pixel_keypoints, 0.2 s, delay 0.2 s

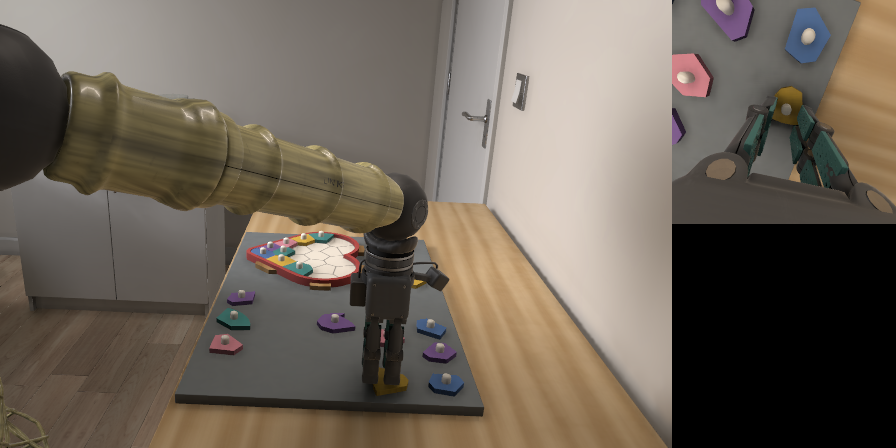R 63 195 843, -4 94 33, -4 33 -94, 30. Base. Camera 1310, 4 -94 -33

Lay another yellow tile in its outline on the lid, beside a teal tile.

R550597500543700495543725506 B500500500
